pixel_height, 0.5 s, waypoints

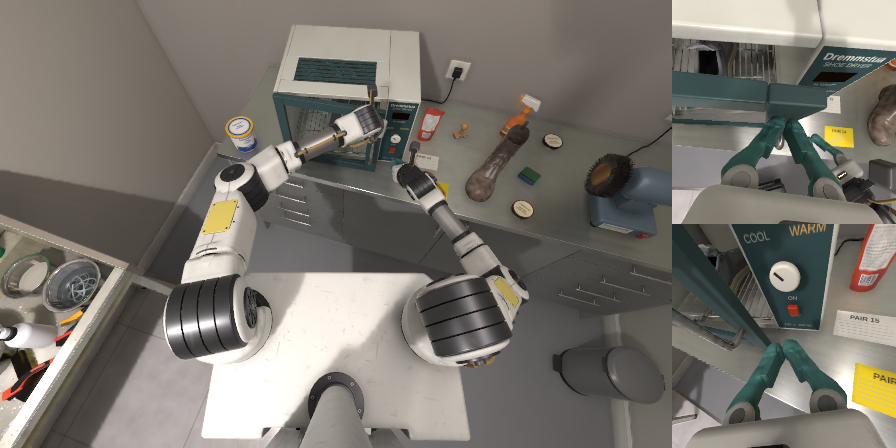R 192 767 586, -19 53 83, 97 -2 23, 0. L 111 640 619, 25 74 63, 93 0 -37, 0. Camera 890, -1 90 43, 100 1 0

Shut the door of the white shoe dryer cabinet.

R391160094493509502501 L376116250501496499500
